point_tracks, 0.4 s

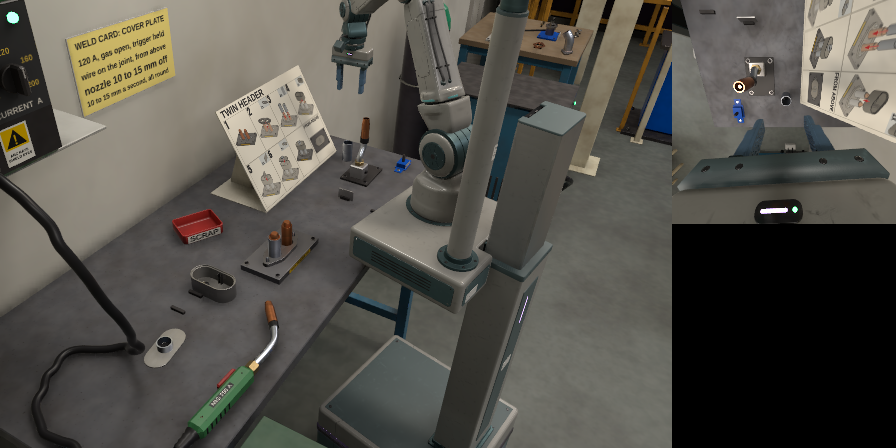R 43 -405 1673, -4 82 57, -92 -26 29, 56. Base. Camera 892, 5 -81 -58
0: (351.9, 45.9, 1.605)
1: (361.5, 88.7, 1.662)
2: (337.5, 83.9, 1.685)
base: (0.000, 0.000, 0.000)

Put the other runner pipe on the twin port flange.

0: (351.2, 76.8, 1.678)
1: (360.5, 116.1, 1.740)
2: (336.6, 112.1, 1.754)
